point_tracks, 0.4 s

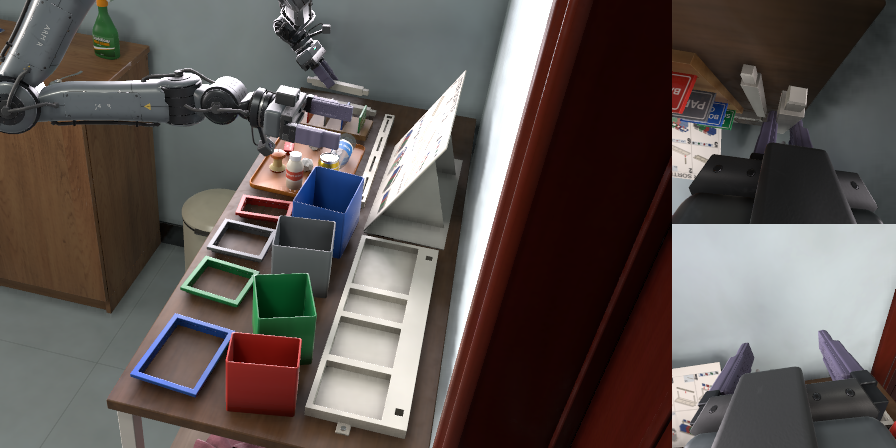R 6 -169 1247, 97 23 -11, -22 57 -79, 94. L -15 -436 2201, 61 74 29, 30 -55 78, 21. Base. Camera 1797, 9 -80 -59
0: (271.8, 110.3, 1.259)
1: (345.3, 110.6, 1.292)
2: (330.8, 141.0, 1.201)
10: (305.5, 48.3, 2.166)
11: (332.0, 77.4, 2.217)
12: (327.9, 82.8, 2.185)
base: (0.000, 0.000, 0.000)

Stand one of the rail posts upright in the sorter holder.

0: (271.9, 110.3, 1.259)
1: (345.4, 110.6, 1.292)
2: (331.0, 140.9, 1.201)
10: (322.3, 38.8, 2.105)
11: (343.8, 74.1, 2.143)
12: (340.6, 76.5, 2.129)
